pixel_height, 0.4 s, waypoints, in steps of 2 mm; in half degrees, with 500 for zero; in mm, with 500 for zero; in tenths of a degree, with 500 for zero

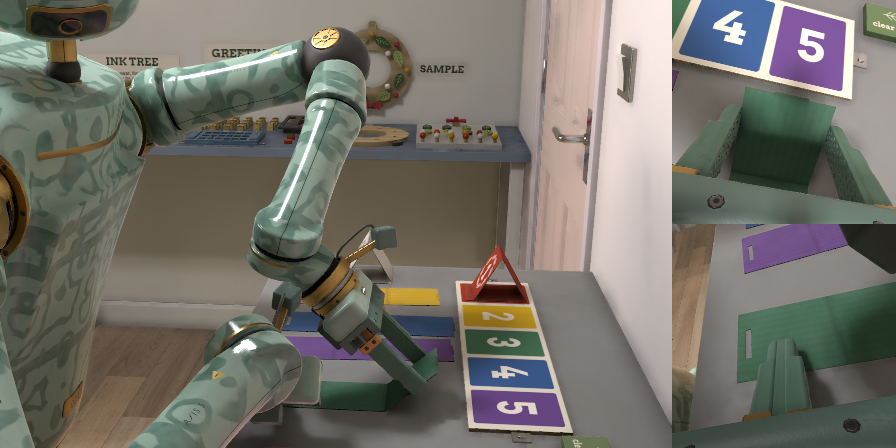R -66 491 961, 6 56 82, 100 1 -7, 0. L 90 465 973, 71 70 -7, -9 0 -100, 68. Base. Camera 1200, 0 29 96, 100 0 0

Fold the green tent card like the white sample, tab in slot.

R278394352499500501501 L406364369499500484496 B500500500
